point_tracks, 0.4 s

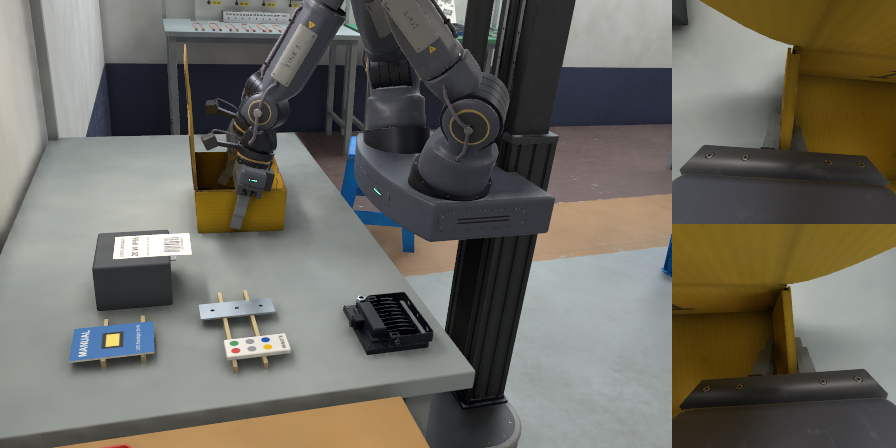R -253 -110 1399, -48 73 48, -19 -63 76, 26. L -192 -7 1197, -30 89 35, -21 -42 89, 9. Base. Camera 523, 6 -91 -41
0: (244.5, 131.0, 1.340)
1: (222.9, 179.7, 1.381)
2: (221.9, 168.1, 1.416)
10: (251.3, 162.0, 1.155)
11: (234.7, 216.5, 1.210)
12: (235.7, 222.7, 1.184)
base: (0.000, 0.000, 0.000)

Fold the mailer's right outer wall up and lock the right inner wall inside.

0: (244.3, 137.8, 1.348)
1: (222.4, 185.2, 1.390)
2: (221.5, 173.9, 1.423)
10: (253.5, 167.7, 1.159)
11: (237.9, 223.1, 1.209)
12: (238.6, 227.3, 1.192)
